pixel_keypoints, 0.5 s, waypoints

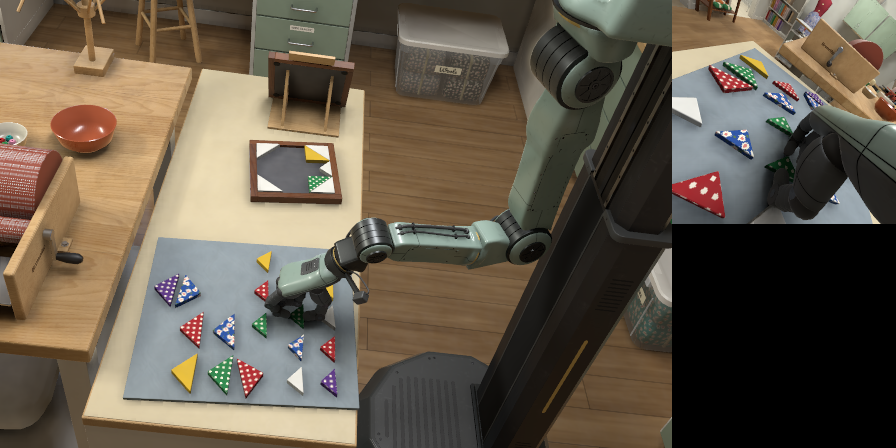R -84 195 1475, -13 72 68, -99 -12 -6, 12, tips 23 34 128, 23 78 130, 8 52 83, -13 49 74. Base. Camera 1169, 13 -72 -68

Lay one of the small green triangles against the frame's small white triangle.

R466566489467626489455623490t500501500i500497499m500500498r500500498 B500500500
